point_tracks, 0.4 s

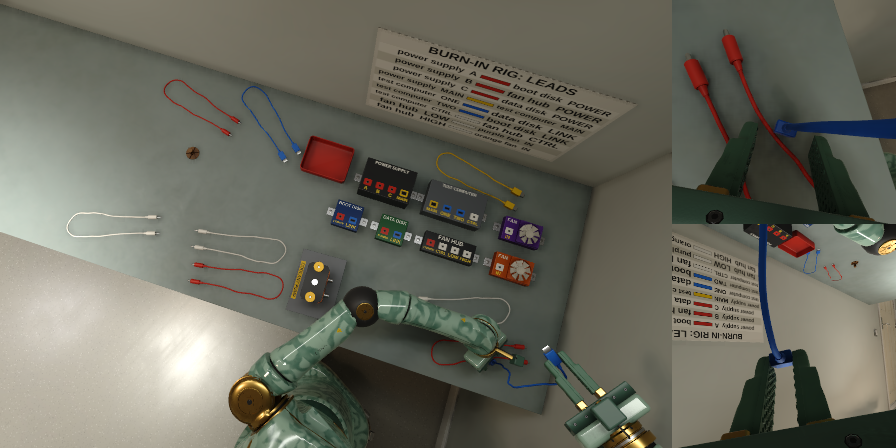R 370 232 730, -46 -67 58, -81 59 4, 16. L 417 366 1191, 37 52 77, -69 71 -14, 43. Base. Camera 1272, 1 -19 -98
0: (617.7, 430.5, 0.660)
1: (566.1, 356.3, 0.729)
2: (548.3, 368.7, 0.730)
10: (483.6, 344.6, 1.098)
11: (481.0, 366.6, 1.187)
12: (496.0, 349.2, 1.195)
base: (0.000, 0.000, 0.000)

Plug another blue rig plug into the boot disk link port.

0: (618.1, 431.0, 0.660)
1: (562.5, 359.4, 0.729)
2: (552.6, 366.4, 0.730)
10: (487.7, 347.8, 1.097)
11: (487.5, 361.9, 1.193)
12: (492.3, 356.5, 1.196)
